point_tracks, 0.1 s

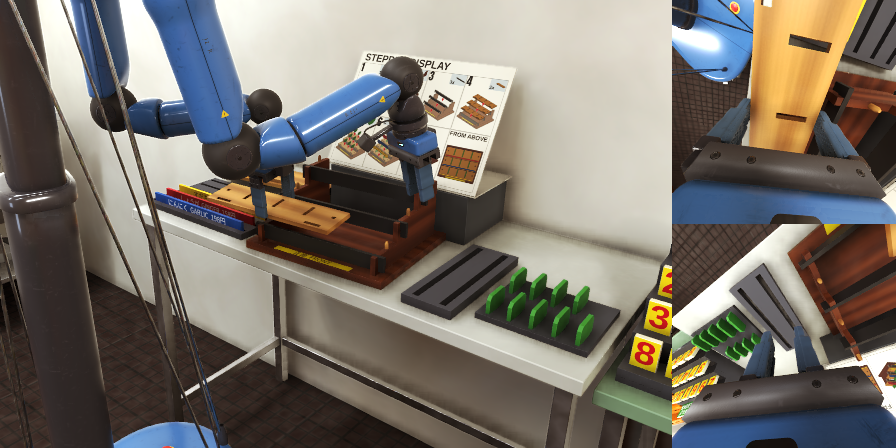R 160 -64 1243, 21 85 49, -51 -33 79, 30. L -136 -47 1460, 6 87 48, 56 -43 71, 87. Base. Camera 636, 0 -92 -39
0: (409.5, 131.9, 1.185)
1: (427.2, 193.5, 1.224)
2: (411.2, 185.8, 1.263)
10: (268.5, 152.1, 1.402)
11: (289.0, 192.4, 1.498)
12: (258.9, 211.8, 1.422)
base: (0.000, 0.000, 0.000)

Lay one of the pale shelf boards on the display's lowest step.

0: (409.7, 132.0, 1.185)
1: (427.3, 193.6, 1.224)
2: (411.3, 185.9, 1.263)
10: (288.2, 156.5, 1.374)
11: (306.6, 198.2, 1.466)
12: (279.6, 216.4, 1.397)
